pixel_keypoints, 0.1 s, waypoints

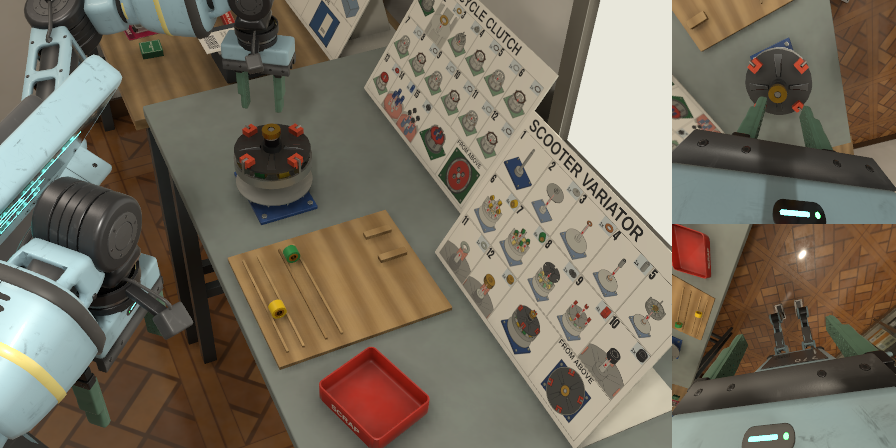R -214 148 908, 0 71 70, -34 66 -67, 110. L -124 -207 1490, 1 72 70, -98 -14 16, 48. Base. Camera 1946, 0 -71 -70

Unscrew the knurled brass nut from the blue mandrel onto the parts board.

R272598500 L420224504407311504444319504 B500500500
